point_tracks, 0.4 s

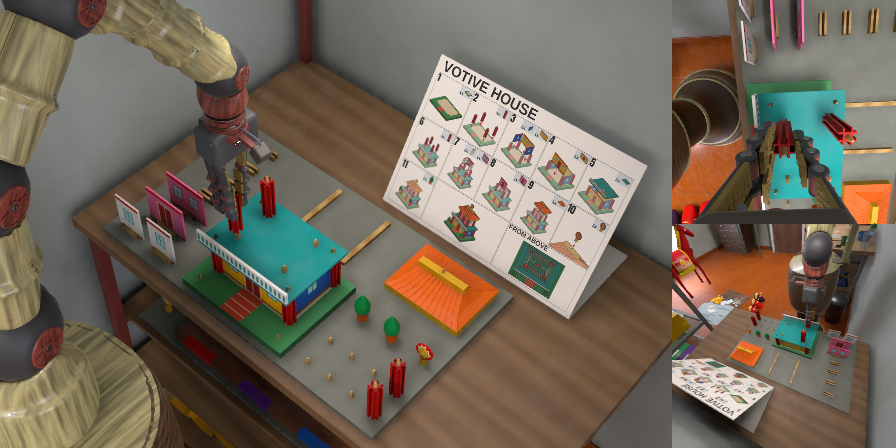R -168 -38 1716, -1 66 75, 67 -55 49, 21. Base. Camera 1461, 0 -66 -75
0: (227.0, 146.9, 1.626)
1: (223.1, 206.5, 1.705)
2: (241.4, 192.8, 1.726)
base: (0.000, 0.000, 0.000)

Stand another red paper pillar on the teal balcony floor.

0: (227.8, 147.4, 1.628)
1: (224.5, 206.4, 1.708)
2: (241.5, 193.7, 1.727)
